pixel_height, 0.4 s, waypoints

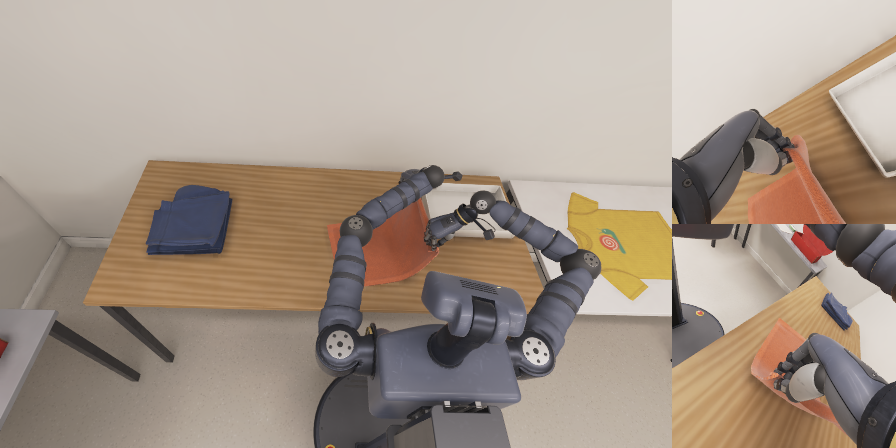R 403 969 644, 0 100 0, -98 0 -22, 1, tips 14 34 125, 22 51 126, 1 51 126, -13 47 122, -27 49 109. L 351 950 872, -1 100 2, 15 2 -99, 0, tips 16 -39 125, 22 -52 126, 5 -39 121, -12 -47 122, -28 -49 110. Base. Camera 1152, 5 80 60, 100 -7 0

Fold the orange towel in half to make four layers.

R430246185500499500499t507542478i496476488m504488493r500501500l500500500 L407191204500500500500t505460478i496524487m500502498r500500500l500500500 B500500499
